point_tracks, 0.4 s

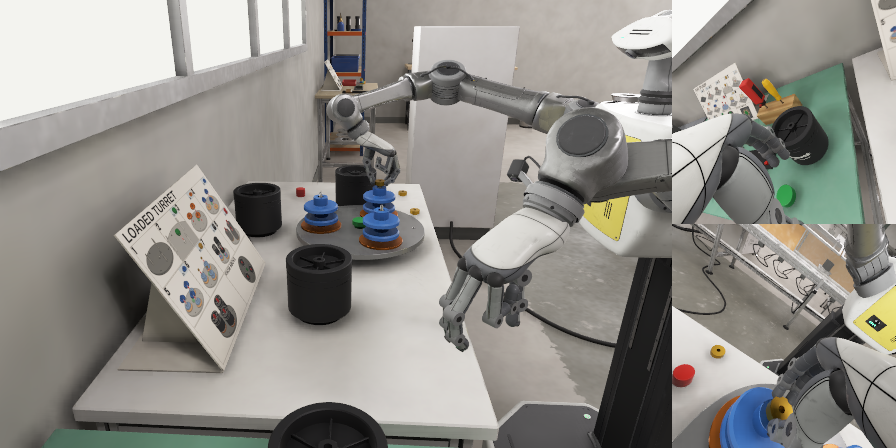R 128 -130 1408, 0 92 38, 100 4 -9, 22, tips 15 30 134, 26 68 135, 6 70 135, -12 47 60. L 180 121 584, 0 93 38, 87 -19 45, 71, tips 12 -8 134, 26 -94 135, 7 -94 136, -11 -44 71. Base. Camera 568, 0 -93 -38
0: (380.5, 137.7, 1.361)
1: (371.7, 178.3, 1.410)
2: (386.3, 178.8, 1.406)
3: (0.015, 0.030, 0.134)
4: (0.026, 0.068, 0.135)
5: (0.006, 0.070, 0.135)
6: (-0.012, 0.047, 0.060)
10: (496.1, 231.8, 0.539)
11: (510.2, 312.9, 0.604)
12: (455.3, 333.9, 0.563)
13: (0.012, -0.008, 0.134)
14: (0.026, -0.094, 0.135)
15: (0.007, -0.094, 0.136)
16: (-0.011, -0.044, 0.071)
base: (0.000, 0.000, 0.000)

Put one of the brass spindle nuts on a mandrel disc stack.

0: (380.8, 137.6, 1.363)
1: (376.0, 177.4, 1.418)
2: (382.6, 179.6, 1.398)
3: (0.017, 0.060, 0.122)
4: (0.023, 0.053, 0.129)
5: (0.006, 0.054, 0.128)
10: (495.5, 231.7, 0.539)
11: (509.9, 312.8, 0.605)
12: (454.8, 333.9, 0.564)
13: (0.011, -0.008, 0.134)
14: (0.026, -0.095, 0.135)
15: (0.007, -0.094, 0.135)
16: (-0.011, -0.044, 0.070)
